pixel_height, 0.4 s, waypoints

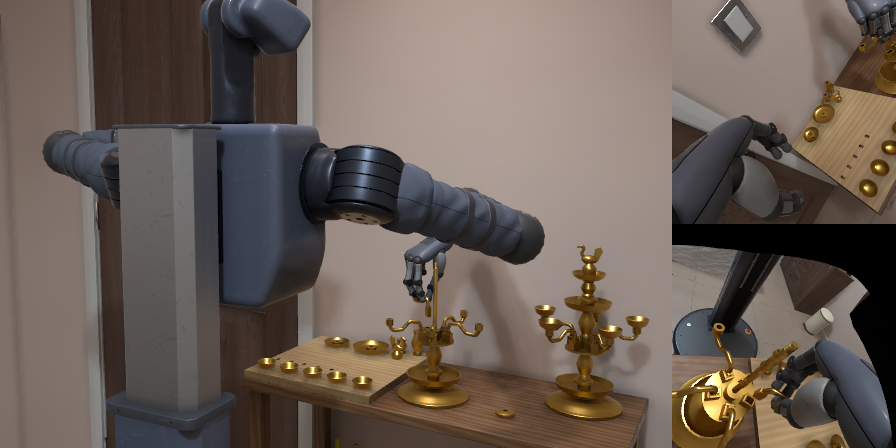R 190 321 1447, -5 100 -1, -90 -5 -42, 3, tips 14 37 124, 23 56 125, 5 55 125, -10 43 56, -22 42 50. L -175 185 1587, 0 100 0, -84 0 -54, 47, tips 15 -16 124, 24 -78 126, 7 -77 125, -10 -40 66, -22 -39 59. Base. Camera 529, 0 12 99, 100 0 0

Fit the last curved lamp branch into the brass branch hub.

R424305184499498501497t500515495i499494498m500491496r500499500l501500501 L259223343500500500499i500500500m500500500r500500499l500500500 B500500500
